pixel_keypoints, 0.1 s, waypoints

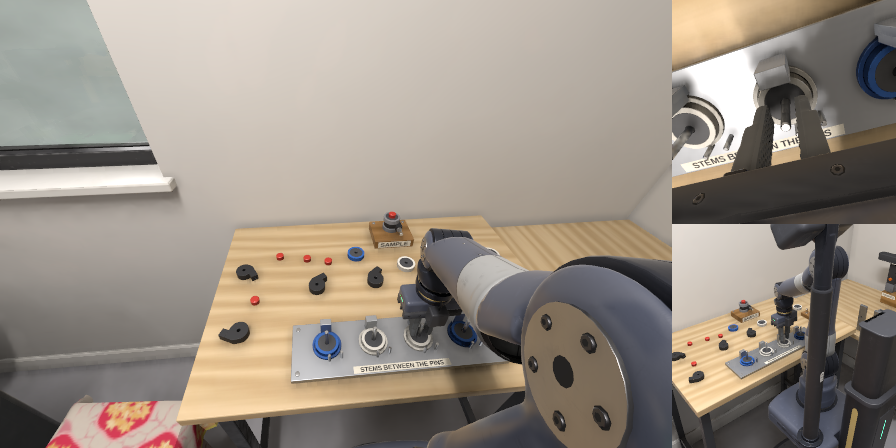R 178 219 581, 0 79 62, 100 -5 6, 22. Base. Camera 584, 0 -79 -62

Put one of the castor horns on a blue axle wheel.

R596590479564648480603643485 B501500500
